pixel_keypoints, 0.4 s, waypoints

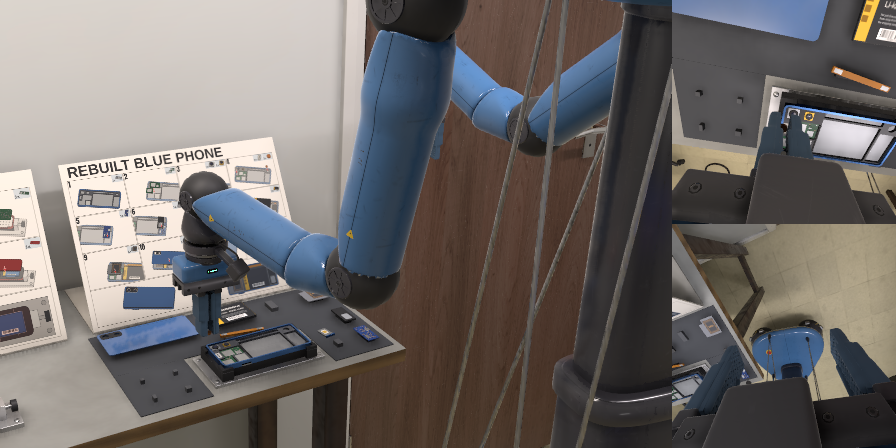R 142 -135 1704, -3 93 37, 93 -11 35, 94. L -208 164 1431, -4 93 37, 86 -16 49, 8. Base. Camera 764, 3 -93 -37

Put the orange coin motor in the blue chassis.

R576303500 L425536537431631535419635537 B500500500
